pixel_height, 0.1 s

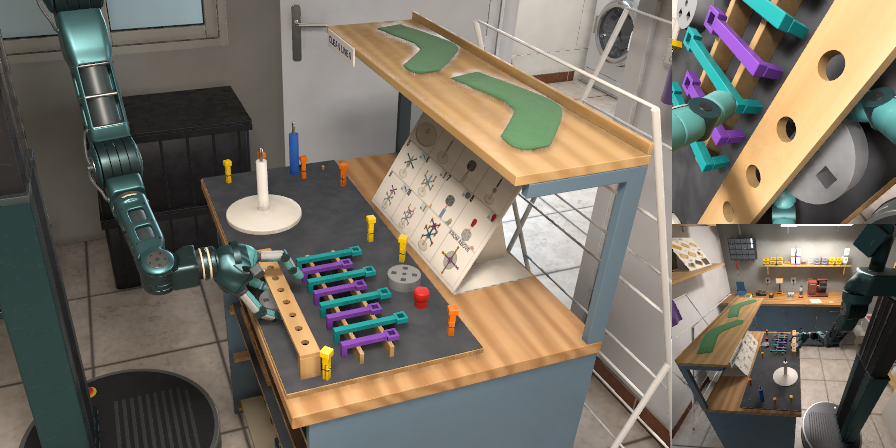R -98 786 1080, 72 65 25, -61 76 -21, 75, tips 0 -44 153, 40 23 153, -40 23 153. Base. Camera 834, 0 51 86, 100 -1 0

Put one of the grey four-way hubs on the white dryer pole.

R276291050500500500485t500500500i492496499m507496499 B500500500
